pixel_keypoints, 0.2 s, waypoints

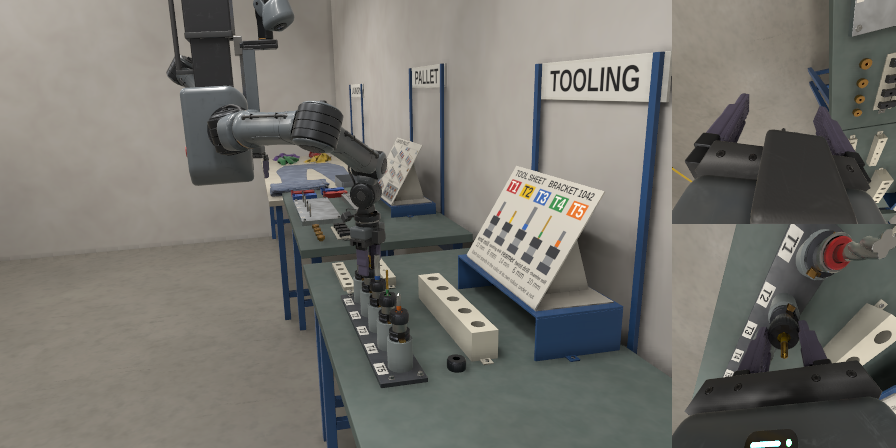R 91 121 1459, 6 97 25, 65 -22 73, 40. L -339 -204 2242, 5 97 25, 97 1 -26, 94. Base. Camera 1446, -5 -97 -25

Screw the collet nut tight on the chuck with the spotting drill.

R530501500526568502538561497
